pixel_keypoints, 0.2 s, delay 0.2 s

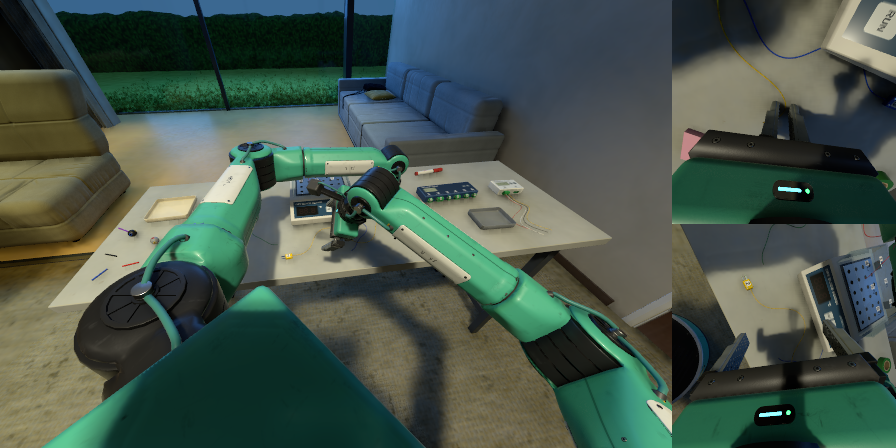R -18 3 577, -40 28 87, 8 -94 34, 110. L 160 -23 771, 0 74 67, -32 -64 70, 15. Camera 513, 0 -74 -67

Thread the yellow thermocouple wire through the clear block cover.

R513477500490537500494466500 L550446501544487494546492507
